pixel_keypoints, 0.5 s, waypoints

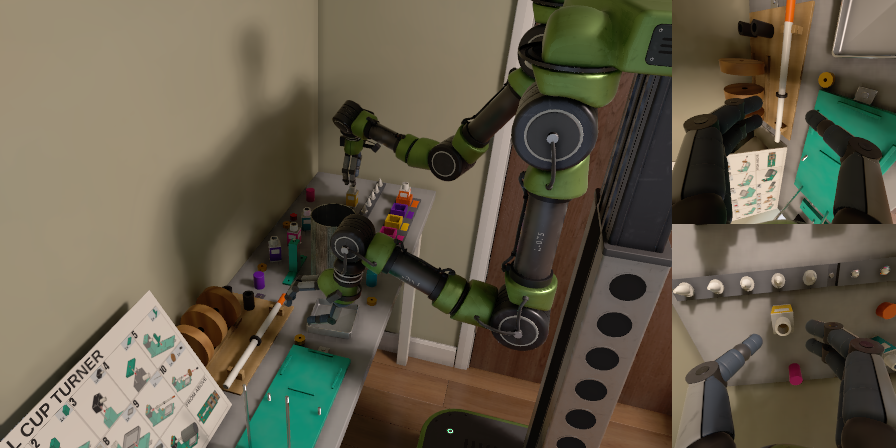R 55 -152 1841, -2 86 51, -31 47 -82, 47, tips 0 -33 145, 12 32 147, -12 32 147. L -73 185 1255, -69 48 55, 66 72 20, 47, tips 0 33 145, 12 -31 147, -12 -31 147. Base. Camera 1751, 2 -85 -53

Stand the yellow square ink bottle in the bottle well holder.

R517401517519444518512459515t500500500i500500500m500500500 L503590500477641500454607499t500500500i500499500m500499500 B500500500
